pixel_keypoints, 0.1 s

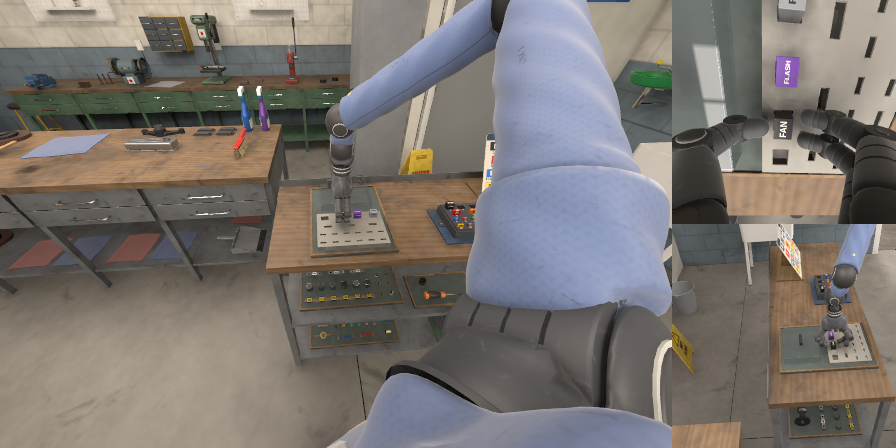R 20 -34 922, 0 78 62, 9 62 -78, 34, tips 0 -29 159, 15 27 160, -15 27 160. Base. Head -37 40. Camera 612, 0 -76 -65

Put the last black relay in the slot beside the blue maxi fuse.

R504444500503480496505491505t500502500i500498500m500498500 E501500
